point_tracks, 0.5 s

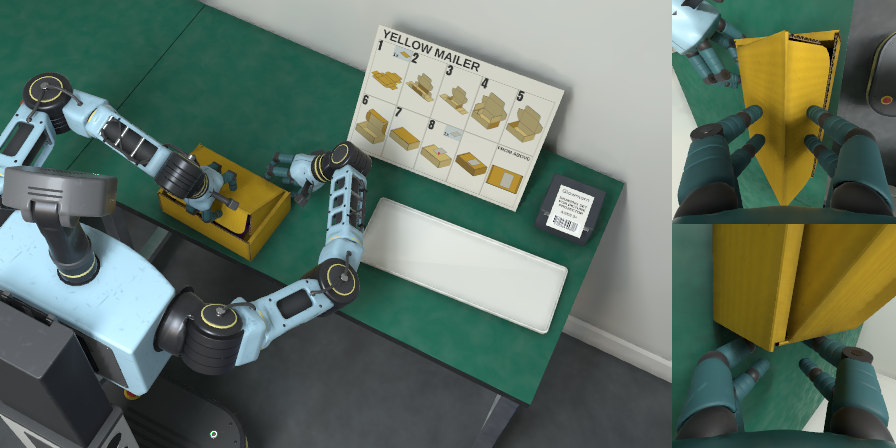R -132 -98 1977, -73 14 67, -61 -56 -56, 33, tips 18 -25 131, 19 24 131, -19 25 131, -19 -25 131. L -244 -58 1831, 20 14 97, -48 87 -3, 45, tips 19 31 131, 19 -30 132, -19 -30 131, -19 32 131. Base. Camera 1692, 4 -51 -86
0: (314.4, 169.5, 1.897)
1: (283.3, 186.1, 1.992)
2: (267.9, 172.1, 1.962)
3: (0.018, -0.025, 0.131)
4: (0.019, 0.024, 0.131)
5: (-0.019, 0.025, 0.131)
6: (-0.019, -0.025, 0.131)
10: (196.7, 184.4, 1.715)
11: (209.2, 208.6, 1.831)
12: (224.6, 181.0, 1.832)
13: (0.019, 0.031, 0.131)
14: (0.019, -0.030, 0.132)
15: (-0.019, -0.030, 0.131)
16: (-0.019, 0.032, 0.131)
base: (0.000, 0.000, 0.000)

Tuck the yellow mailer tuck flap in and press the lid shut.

0: (314.6, 169.7, 1.897)
1: (283.6, 186.5, 1.992)
2: (267.7, 172.1, 1.961)
4: (0.019, 0.026, 0.132)
5: (-0.019, 0.026, 0.131)
10: (193.2, 200.1, 1.739)
11: (209.8, 217.2, 1.857)
12: (223.4, 190.1, 1.852)
13: (0.019, 0.030, 0.131)
16: (-0.019, 0.029, 0.130)
base: (0.000, 0.000, -0.001)
